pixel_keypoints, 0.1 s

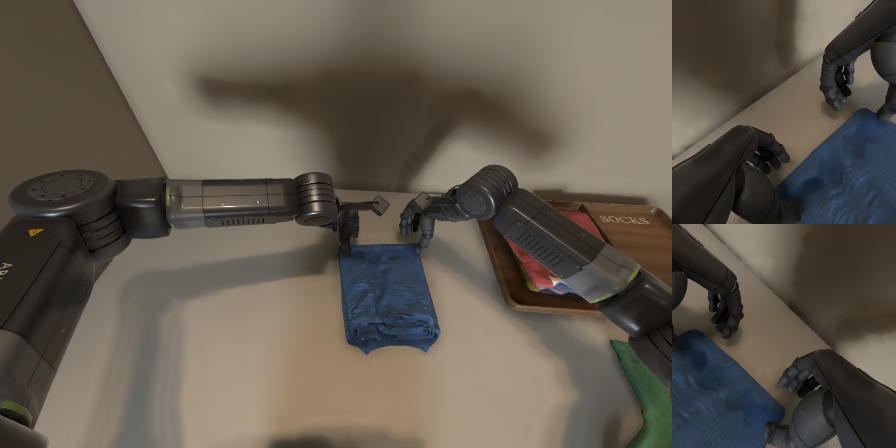R 175 33 658, -13 77 62, -27 -63 72, 45, tips 15 18 124, 21 77 125, 4 79 125, -12 78 122, -28 80 109. L 33 42 654, 16 76 63, -21 65 -73, 46, tips 15 -16 124, 21 -78 125, 4 -78 125, -13 -78 122, -28 -80 109. Base. Head 6 41. Camera 1331, -1 -69 -72

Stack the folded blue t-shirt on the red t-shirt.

R591460510581540505567508512t500497500i500501500m500499500r500500500l500499500 L507466509512543512516515504t500500500i500500500m500500500r500499500l500499500 E501500
